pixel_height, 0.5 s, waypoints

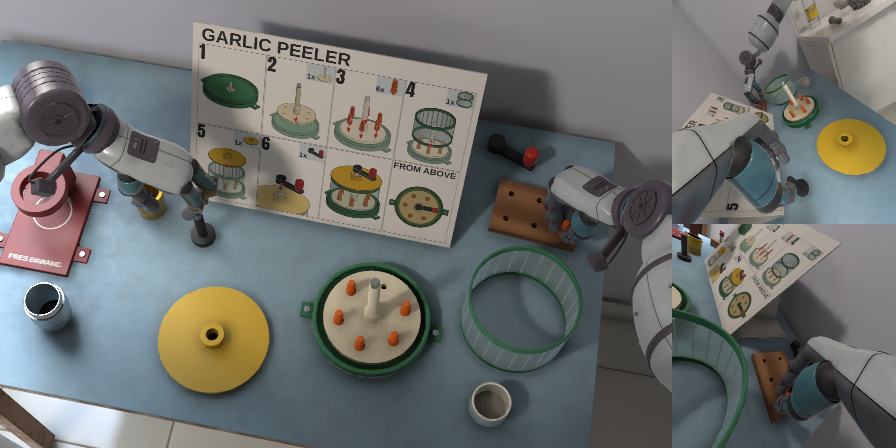R 351 1343 622, -1 100 0, -48 0 88, 2, tips 21 47 154, 30 68 155, 6 71 155. L -233 1232 605, 1 100 0, -100 1 8, 32, tips 22 -32 153, 30 -84 154, 6 -85 154. Camera 1387, 0 91 42, 100 0 0

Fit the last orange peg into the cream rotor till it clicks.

R572208104500499500498t501512496i500494497m500496498 L170204154501500500499t499501500i500500500
